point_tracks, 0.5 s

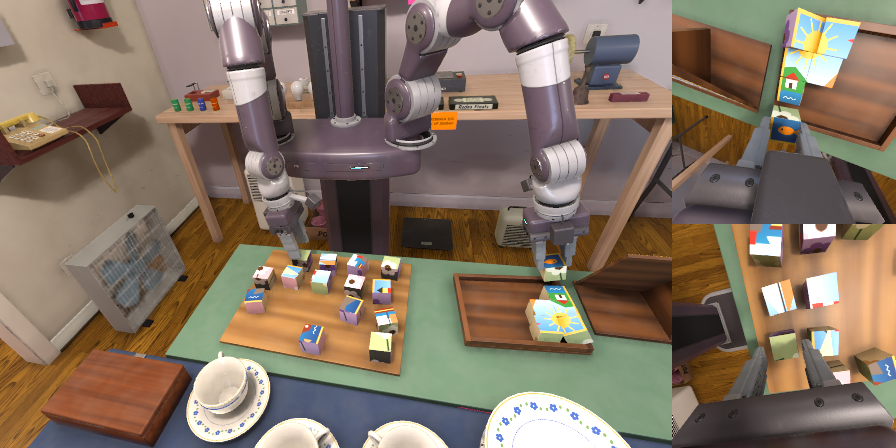R -91 54 822, 25 80 54, -23 60 -77, 49. L 435 71 678, 31 78 54, -94 17 29, 38. Base. Camera 1357, -9 -80 -59
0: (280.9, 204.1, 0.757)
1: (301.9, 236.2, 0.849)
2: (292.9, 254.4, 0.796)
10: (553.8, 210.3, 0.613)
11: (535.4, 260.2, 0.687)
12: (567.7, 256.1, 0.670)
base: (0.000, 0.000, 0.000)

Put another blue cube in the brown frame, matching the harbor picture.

0: (280.3, 205.1, 0.759)
1: (301.3, 237.0, 0.851)
2: (292.3, 255.2, 0.798)
10: (551.6, 216.7, 0.622)
11: (536.6, 265.1, 0.693)
12: (563.1, 261.8, 0.679)
